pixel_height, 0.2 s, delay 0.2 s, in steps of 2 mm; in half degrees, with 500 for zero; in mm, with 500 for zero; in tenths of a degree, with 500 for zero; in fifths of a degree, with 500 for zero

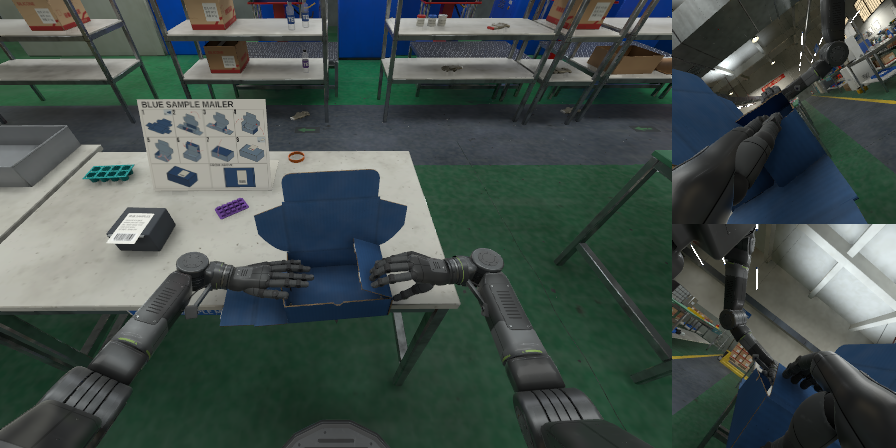R 118 568 334, -79 61 -7, -61 -79 -6, 85, tips 15 -3 125, 21 97 125, 4 98 126, -12 97 121, -27 96 106. L -133 640 349, 61 79 -7, -79 61 -5, 27, tips 51 -105 74, 27 -144 97, 4 -150 106, -17 -144 97, -40 -125 83. Base. Head 0 46. Camera 1446, 0 72 69, 100 0 0

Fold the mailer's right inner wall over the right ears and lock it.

R382292434500501490473t501523501i500486501m500494500r500495500l500497501 L283302396498500503504t501505506i500500500m500497496r500500500l499505505 B500500500
